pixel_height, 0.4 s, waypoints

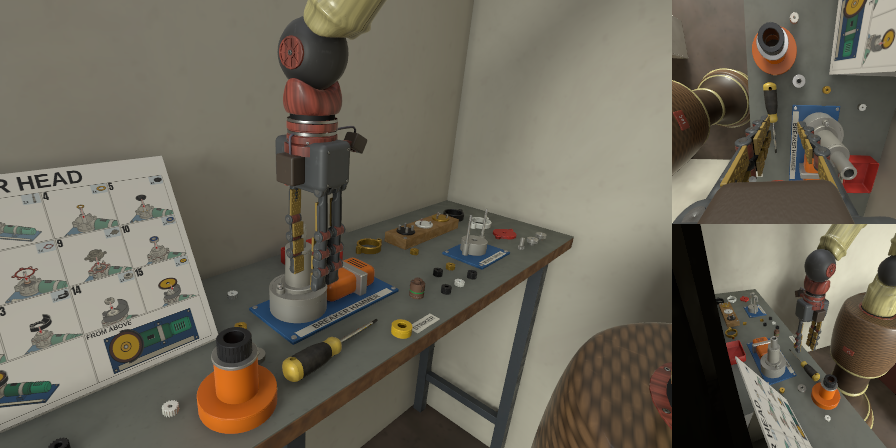R -27 267 529, 0 100 1, -73 -1 69, 44. Camera 411, 1 36 93, 100 -3 0

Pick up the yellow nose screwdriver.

R314324070499497500500
